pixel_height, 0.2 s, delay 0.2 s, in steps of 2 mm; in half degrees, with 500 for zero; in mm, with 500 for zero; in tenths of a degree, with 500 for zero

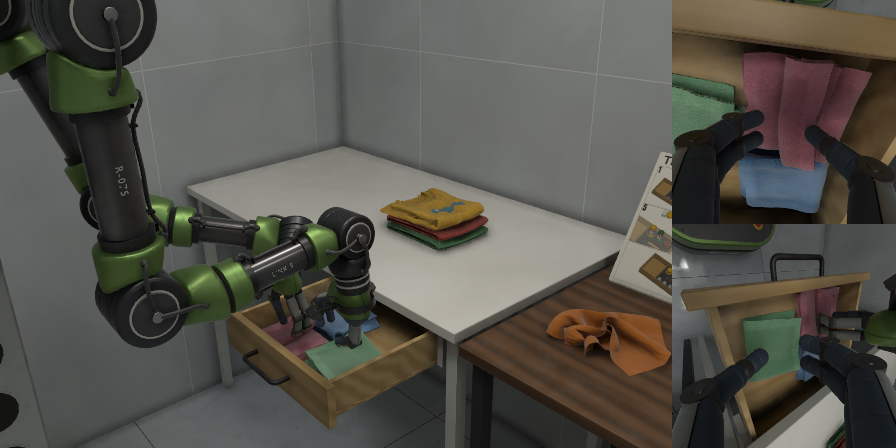R -37 657 1073, -30 81 50, -50 -58 64, 30, tips 0 -24 146, 12 23 147, -12 23 147. L -133 745 1248, 6 100 5, -62 0 78, 40, tips 0 29 146, 12 -28 147, -12 -28 147. Base. Camera 1479, -2 38 92, 100 5 0

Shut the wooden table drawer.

R332328411t500500500i500500501m500501501 L288321369497500499510t500504500i500495500m500495500 B500500500
